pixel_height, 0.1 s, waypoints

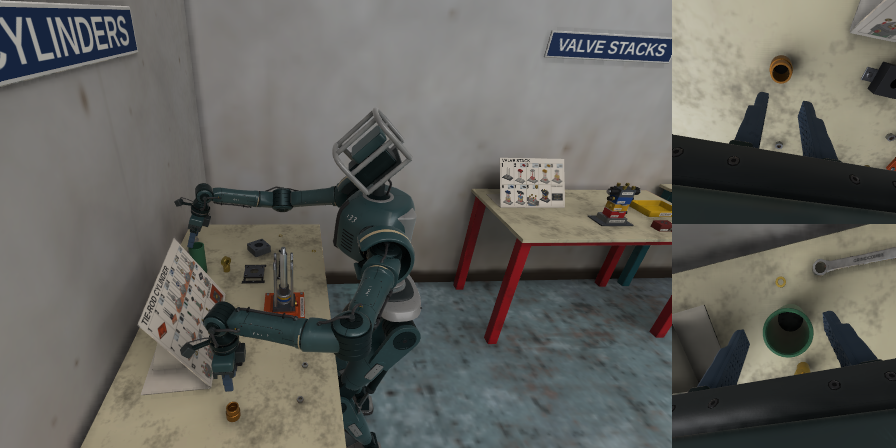R -527 803 1283, -31 95 -3, -11 0 99, 78. L -228 825 650, 1 100 1, -10 -1 99, 33. Base. Camera 967, 2 48 88, 100 -5 0

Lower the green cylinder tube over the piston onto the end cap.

R195243137498499501500 L229378142 B500500500
